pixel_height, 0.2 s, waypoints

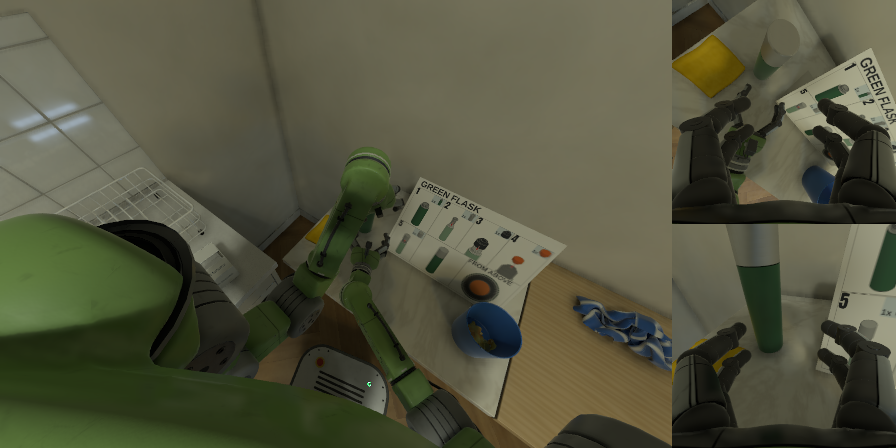R 124 681 424, 28 25 93, 96 0 -29, 83, tips 19 -49 147, 18 50 147, -18 50 146, -18 -50 147. L 116 485 395, 26 87 43, 93 -34 14, 74, tips 19 45 146, 18 -45 146, -18 -45 147, -18 45 147. Base. Camera 780, 0 82 57, 100 0 0

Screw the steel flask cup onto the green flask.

R379242108500500500501t500501500i500500499m500500500r500500500 L377207295500500500501t500500500i500499500m500500500r500501500 B500500500
